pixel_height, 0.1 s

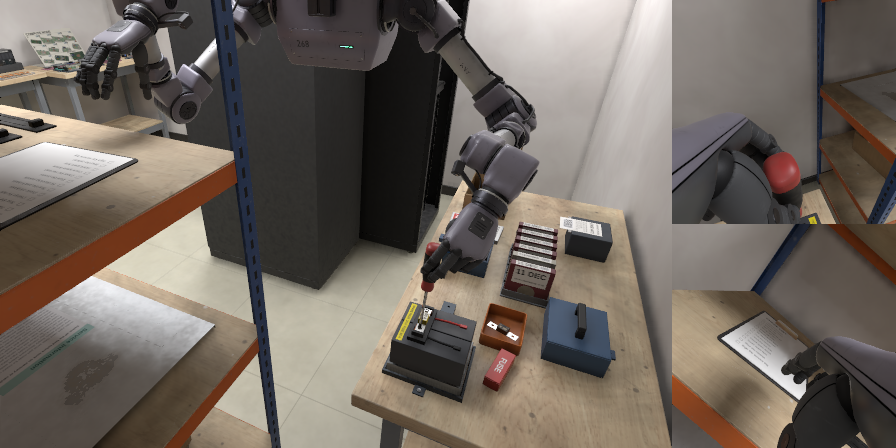R -408 212 833, -11 97 -23, -33 -26 -91, 96, tips 15 -12 123, 26 105 124, 5 106 125, -16 106 122, -40 102 103. L 180 477 637, -42 89 18, 39 0 92, 25, tips 11 -27 124, 22 -66 125, 5 -67 125, -12 -43 56, -28 -41 51. Base. Camera 755, 0 52 85, 100 0 0

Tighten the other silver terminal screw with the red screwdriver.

R124092543 L431259288500487499485t508465485i499519493m500519492r500500500l500500500 B500500500
